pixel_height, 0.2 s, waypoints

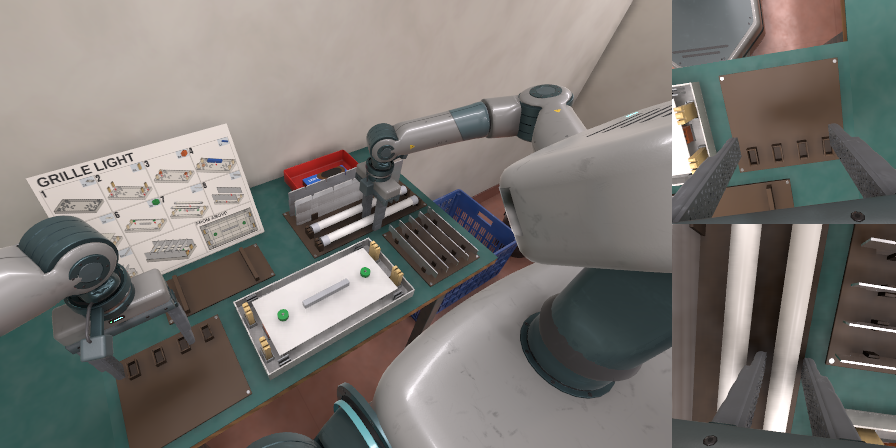R 125 714 679, 0 100 0, 54 0 -84, 40. L -279 569 231, 0 100 0, -85 0 -53, 100. Base. Camera 734, 2 73 68, 100 -3 0

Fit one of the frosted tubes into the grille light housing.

R370219020501500500481 L153351165 B500500500
